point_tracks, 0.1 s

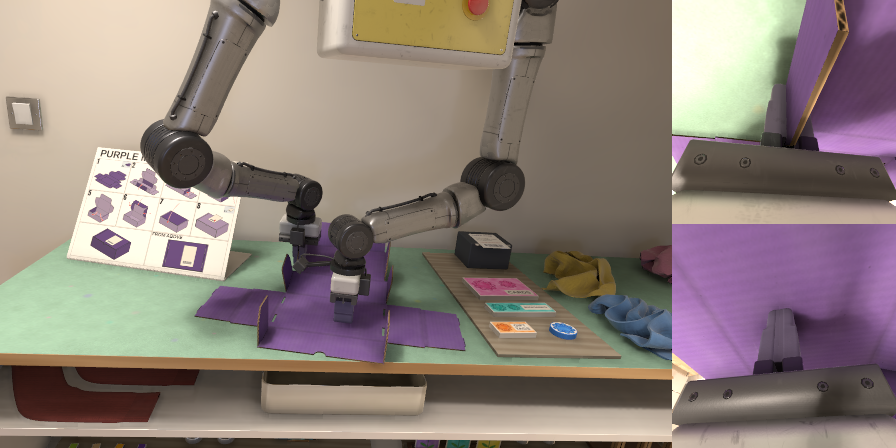R 15 189 935, -7 95 30, 12 -29 95, 0. L -90 83 1130, -6 91 41, 99 11 -9, 2. Base. Camera 466, 7 -95 -29
0: (347.1, 260.5, 0.900)
1: (342.0, 316.9, 0.926)
2: (343.0, 312.2, 0.945)
10: (300.2, 211.8, 1.081)
11: (303.1, 256.7, 1.129)
12: (294.3, 255.7, 1.131)
base: (0.000, 0.000, 0.000)

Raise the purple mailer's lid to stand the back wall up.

0: (347.1, 264.7, 0.901)
1: (342.0, 321.1, 0.926)
2: (343.0, 316.3, 0.946)
10: (301.0, 203.9, 1.078)
11: (302.3, 251.7, 1.112)
12: (294.3, 250.8, 1.113)
